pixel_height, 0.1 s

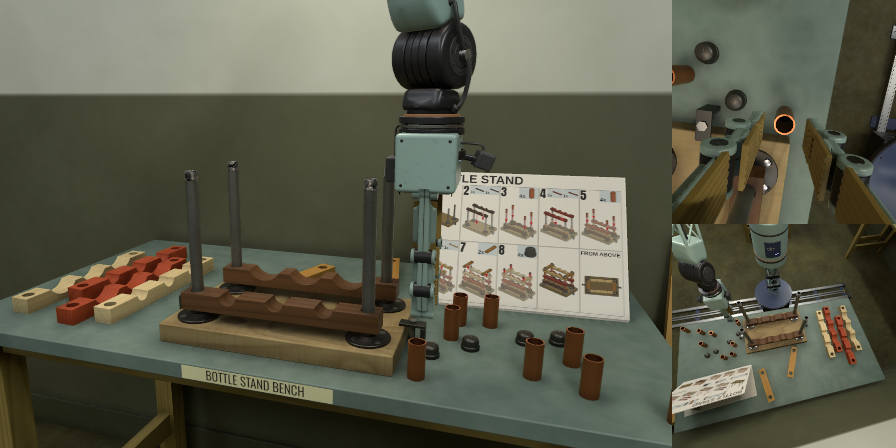R 135 276 723, 1 100 0, -29 0 -96, 43. Base. Camera 412, 0 23 97, 100 0 0

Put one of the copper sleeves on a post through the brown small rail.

R419303122500500501500 B500500500
